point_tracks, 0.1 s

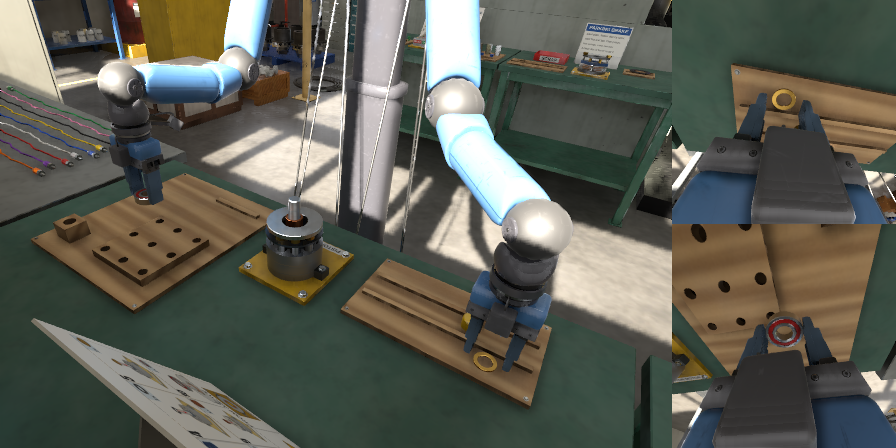R -399 -66 857, -6 83 55, -84 -34 43, 51. L 233 192 619, -5 83 55, -84 -34 43, 48. Base. Camera 516, 5 -83 -55
0: (133.1, 137.5, 0.791)
1: (156.3, 196.9, 0.842)
2: (134.8, 186.5, 0.872)
10: (511.4, 290.9, 0.553)
11: (466.9, 339.3, 0.633)
12: (511.4, 360.3, 0.604)
base: (0.000, 0.000, 0.000)

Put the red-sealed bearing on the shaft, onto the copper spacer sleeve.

0: (151.6, 134.1, 0.770)
1: (172.9, 194.5, 0.822)
2: (153.4, 185.4, 0.849)
10: (511.3, 290.8, 0.553)
11: (466.8, 339.2, 0.633)
12: (511.2, 360.2, 0.604)
